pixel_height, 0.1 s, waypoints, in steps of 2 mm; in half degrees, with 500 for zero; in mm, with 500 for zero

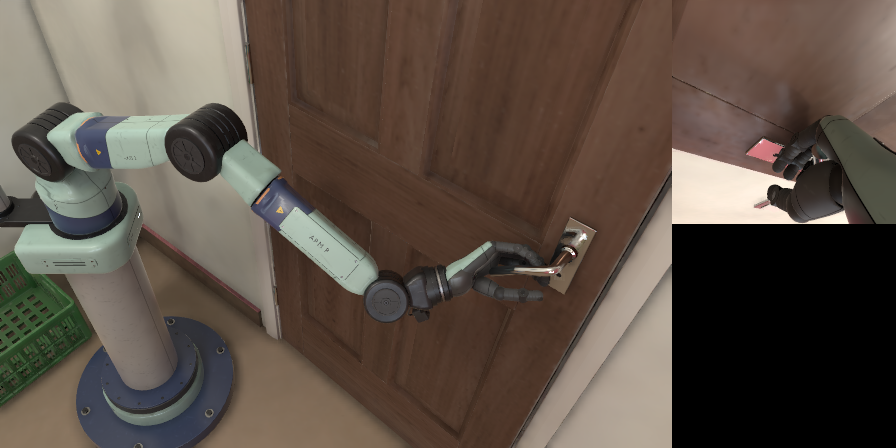R 320 691 532, 85 -9 -52, 47 -30 83, 12, tips 15 33 125, 21 61 125, 4 60 126, -12 61 122, -28 63 109. Camera 1650, 1 72 69, 100 -1 0

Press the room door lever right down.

R491325479501516501501t500500500i500500500m500500500r500500500l500500500
